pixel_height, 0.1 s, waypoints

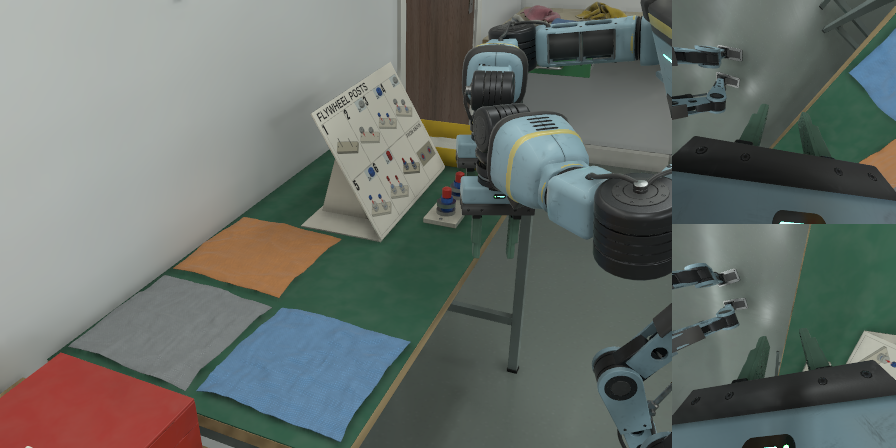R 254 577 1196, -1 100 1, -100 -1 7, 43. L 233 577 1009, -1 100 0, -100 -1 8, 43. Base. Camera 721, -2 46 89, 100 4 0

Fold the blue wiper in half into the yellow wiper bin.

R483199144 L492248144 B522551478
